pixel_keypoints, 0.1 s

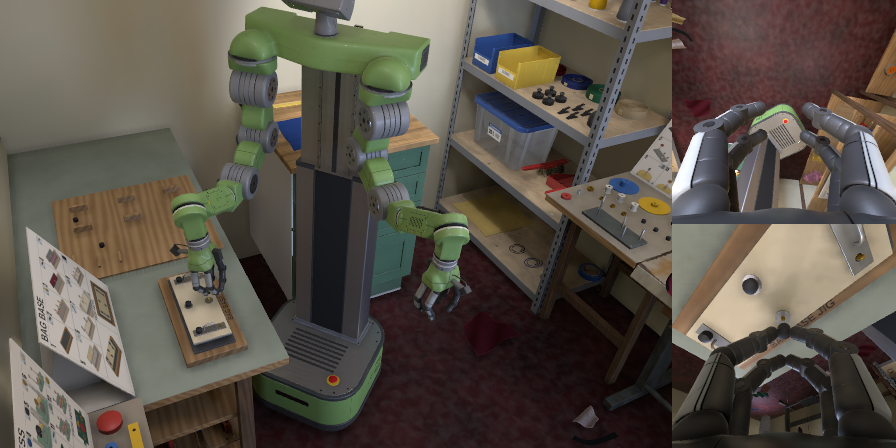R -330 174 1603, 12 82 56, 24 -57 78, 11, tips 18 -13 146, 18 14 146, -18 8 144, -18 -5 144. L 257 217 1539, -4 80 60, -83 30 -47, 40, tips 18 28 147, 18 -28 146, -18 -28 146, -18 28 146. Base. Camera 2031, 4 -80 -60

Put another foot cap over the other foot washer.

R367545502376600504379592499t500506497i500489496m500496499r500504498 L605571500588631499607616501i500500500m500500500r500500500 B500500500
